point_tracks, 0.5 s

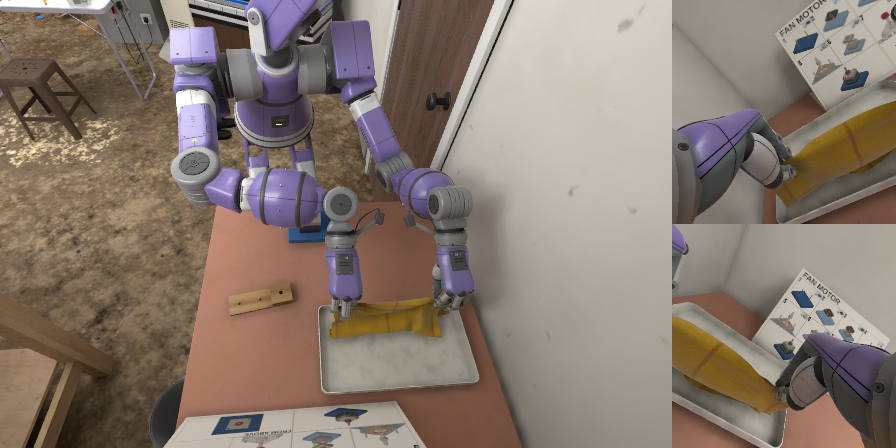R 25 176 696, -5 75 66, 8 66 -75, 2, tips 14 36 123, 18 49 125, 4 56 123, -12 47 122. L 230 173 719, -3 75 66, -16 -65 74, 1, tips 17 -31 124, 23 -46 124, 5 -48 125, -13 -47 122. Base. Camera 1564, 6 -60 -80
0: (351.0, 268.5, 0.617)
1: (346.0, 301.4, 0.704)
2: (347.1, 310.2, 0.688)
3: (0.014, 0.036, 0.123)
4: (0.018, 0.049, 0.125)
5: (0.004, 0.056, 0.123)
6: (-0.012, 0.047, 0.122)
10: (454.1, 265.3, 0.640)
11: (437.7, 297.9, 0.726)
12: (441.6, 305.8, 0.711)
13: (0.017, -0.031, 0.124)
14: (0.023, -0.046, 0.124)
15: (0.005, -0.048, 0.125)
16: (-0.013, -0.047, 0.122)
base: (0.000, 0.000, 0.000)

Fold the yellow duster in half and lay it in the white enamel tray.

0: (351.6, 294.6, 0.611)
1: (347.4, 329.0, 0.691)
2: (348.5, 337.3, 0.675)
3: (0.016, 0.051, 0.118)
4: (0.019, 0.037, 0.121)
10: (455.4, 290.4, 0.634)
11: (440.8, 324.3, 0.714)
12: (444.7, 332.1, 0.698)
13: (0.016, -0.048, 0.119)
14: (0.020, -0.037, 0.120)
15: (0.005, -0.042, 0.122)
16: (-0.013, -0.047, 0.121)
